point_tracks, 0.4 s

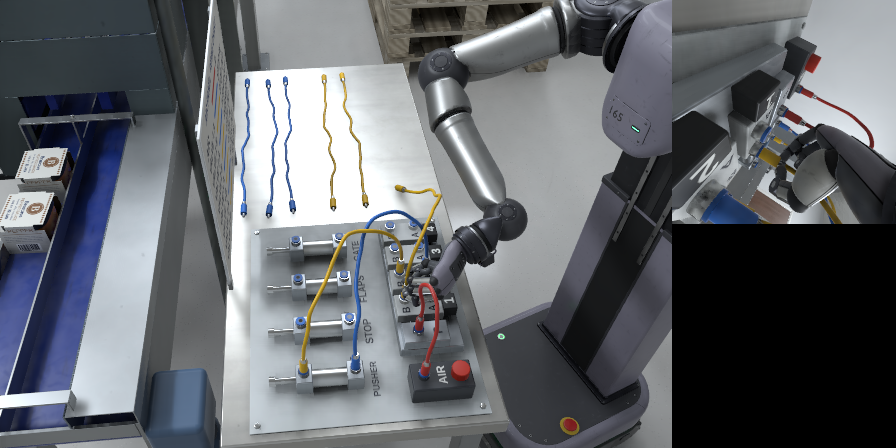R 106 103 1017, -90 19 40, -16 70 -70, 0, tips 12 30 90, 15 46 92, 6 37 53, -8 35 47. Base. Camera 893, -1 -69 -73
0: (472.0, 274.2, 0.969)
1: (400.5, 281.0, 1.024)
2: (399.4, 290.4, 1.010)
3: (0.012, 0.030, 0.090)
4: (0.015, 0.046, 0.092)
5: (0.006, 0.037, 0.053)
6: (-0.008, 0.035, 0.047)
base: (0.000, 0.000, 0.000)

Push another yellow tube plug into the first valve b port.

0: (472.2, 272.5, 0.967)
1: (400.4, 279.3, 1.021)
2: (399.3, 288.7, 1.008)
3: (0.015, 0.038, 0.087)
4: (0.017, 0.037, 0.087)
6: (-0.008, 0.035, 0.048)
